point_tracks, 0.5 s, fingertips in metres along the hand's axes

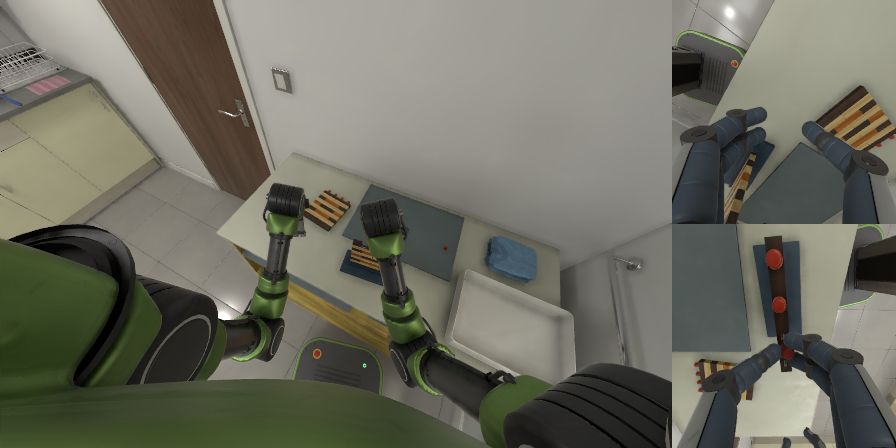R 106 52 700, -5 54 84, -35 78 -52, 3, tips 0 -10 146, 12 8 146, -12 11 147. L -122 4 766, 0 54 84, -5 -84 54, 35, tips 0 27 145, 12 -25 146, -12 -25 147. Base. Camera 835, 0 -54 -84
0: (377.2, 218.0, 0.599)
1: (370.0, 236.6, 0.706)
2: (368.1, 242.5, 0.694)
3 thumb: (0.000, -0.010, 0.146)
4 index: (0.012, 0.008, 0.146)
5 middle: (-0.012, 0.011, 0.147)
10: (293.8, 202.5, 0.665)
11: (299.7, 217.6, 0.781)
12: (299.1, 231.2, 0.751)
13 thumb: (0.000, 0.027, 0.145)
14 index: (0.012, -0.025, 0.146)
15 middle: (-0.012, -0.025, 0.147)
base: (0.000, 0.000, 0.000)

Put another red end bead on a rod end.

0: (379.2, 218.6, 0.604)
1: (371.7, 237.0, 0.710)
2: (370.0, 242.2, 0.700)
3 thumb: (0.000, -0.006, 0.144)
4 index: (0.012, 0.005, 0.146)
5 middle: (-0.012, 0.005, 0.145)
10: (293.9, 202.5, 0.665)
11: (299.7, 217.6, 0.781)
12: (299.1, 231.2, 0.751)
14 index: (0.012, -0.026, 0.146)
15 middle: (-0.012, -0.026, 0.146)
base: (0.000, 0.000, -0.001)
